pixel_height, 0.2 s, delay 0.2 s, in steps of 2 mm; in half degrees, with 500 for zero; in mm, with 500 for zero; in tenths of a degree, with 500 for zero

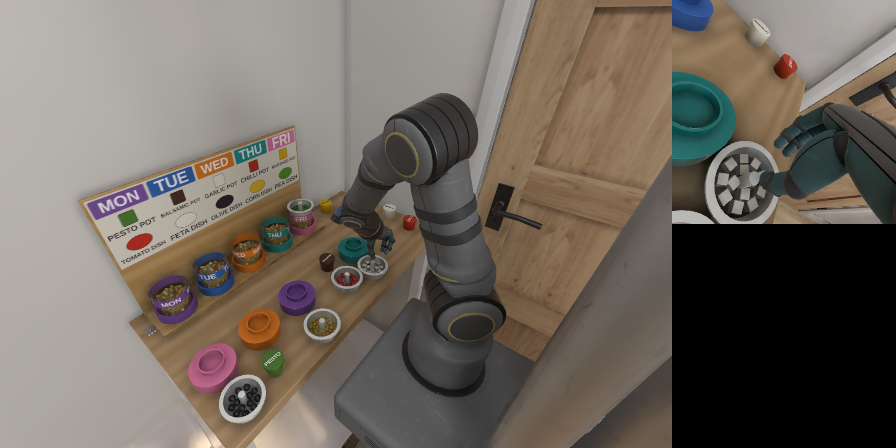R 108 548 635, 0 100 0, 76 0 65, 29, tips 12 19 104, 18 60 106, 3 60 105. Base. Camera 1486, -1 58 82, 100 2 0

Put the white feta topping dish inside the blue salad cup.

R371260457500500500501t500499500i500500500m500500500 B500500500
